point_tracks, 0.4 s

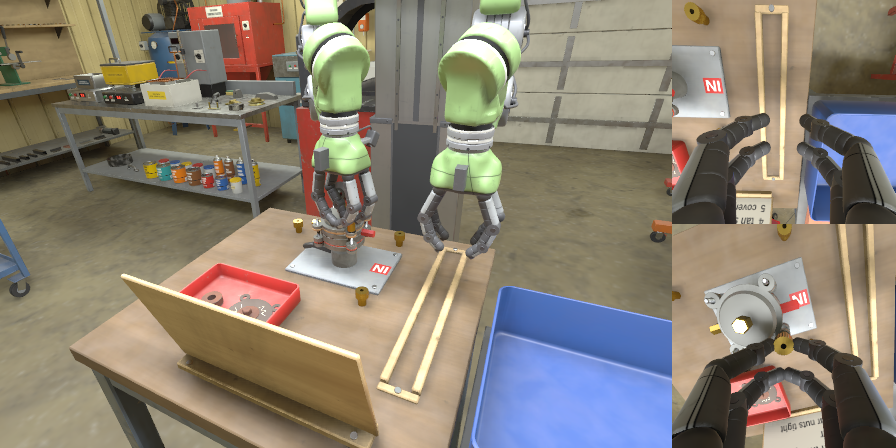R 13 -10 646, 5 88 47, 74 28 -61, 16, tips 18 -16 146, 18 16 146, -18 5 142, -18 -6 142. L 188 26 580, 5 88 47, 89 17 -42, 32, tips 18 24 147, 18 -24 146, -18 -23 146, -18 24 147. Base. Camera 1251, -5 -88 -47
0: (339.5, 149.9, 0.590)
1: (335.1, 214.6, 0.657)
2: (350.6, 220.3, 0.635)
3: (0.018, -0.016, 0.146)
4: (0.018, 0.016, 0.146)
5: (-0.018, 0.005, 0.142)
6: (-0.018, -0.006, 0.142)
10: (465.1, 166.2, 0.524)
11: (473.9, 243.1, 0.569)
12: (439.3, 236.7, 0.591)
13: (0.018, 0.024, 0.147)
14: (0.018, -0.024, 0.146)
15: (-0.018, -0.023, 0.146)
16: (-0.018, 0.024, 0.147)
base: (0.000, 0.000, 0.000)

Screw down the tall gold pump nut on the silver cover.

0: (336.2, 147.2, 0.602)
1: (340.0, 210.8, 0.668)
2: (339.3, 216.3, 0.650)
3: (0.018, 0.002, 0.138)
4: (0.018, -0.008, 0.135)
5: (-0.018, -0.007, 0.136)
6: (-0.018, 0.007, 0.136)
10: (465.2, 166.0, 0.524)
11: (474.0, 243.0, 0.569)
12: (439.5, 236.5, 0.591)
13: (0.018, 0.025, 0.147)
15: (-0.018, -0.024, 0.146)
16: (-0.018, 0.025, 0.146)
